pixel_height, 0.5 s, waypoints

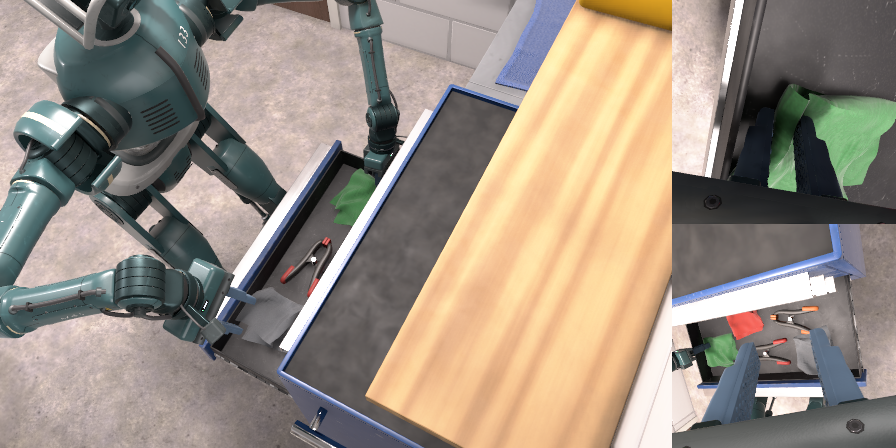R -258 920 385, 40 90 15, -45 34 -83, 40. L -42 1387 912, -6 95 -31, -43 -31 -85, 17. Base. Camera 1417, -10 86 50, 99 12 0

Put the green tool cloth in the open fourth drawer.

L377175078515501494506 B500500500
